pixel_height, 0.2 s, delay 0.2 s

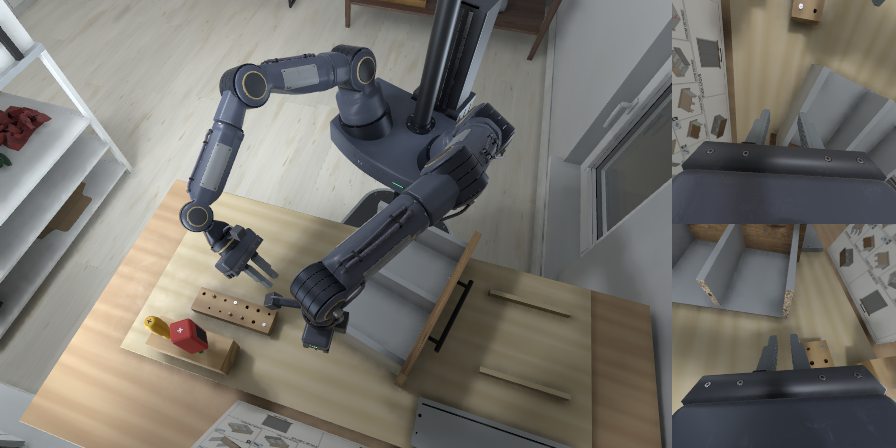R -172 871 362, 66 63 -40, -40 -16 -90, 18. L -32 790 213, 1 100 0, 25 0 97, 40. Base. Camera 988, -1 86 51, 100 2 0

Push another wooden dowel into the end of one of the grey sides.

R261277111491477524500 B500500500
